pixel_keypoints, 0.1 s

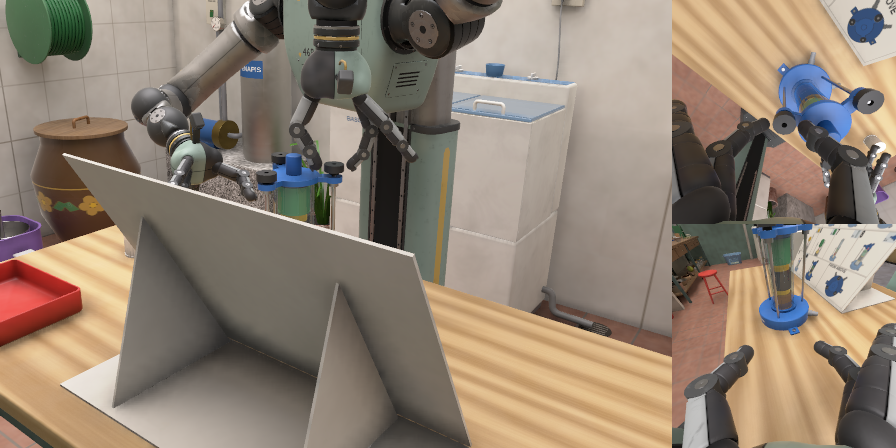R -186 -43 1073, 56 60 -57, -79 20 -58, 70, tips 0 -45 145, 23 101 130, 0 43 147, -23 102 129. L -2 -90 876, -2 94 35, -100 0 -6, 32, tips 0 26 145, 23 -102 129, 0 -24 147, -23 -101 130. Camera 438, 2 -94 -35

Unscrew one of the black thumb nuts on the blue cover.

R358403500t500500500i500502499m500500500r500500500 L499268500478398513516405486t500500500i500500500m500501500r500499499
